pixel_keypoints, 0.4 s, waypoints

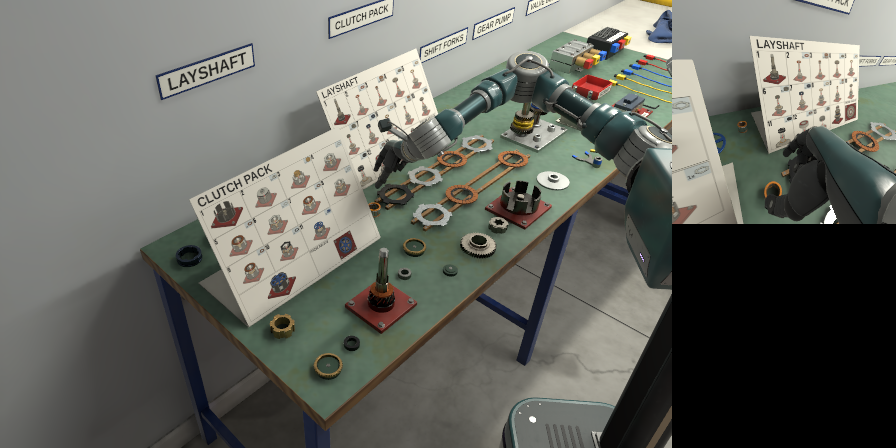R 108 -125 1450, -46 70 55, 0 -62 79, 39, tips 15 10 125, 15 84 126, 6 43 74, -10 40 66, -21 39 60. Base. Camera 930, -1 -78 -62

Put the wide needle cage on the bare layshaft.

R562415527536471534542450535t500500500i500500500m500500500r500500500l500500500 B500500500
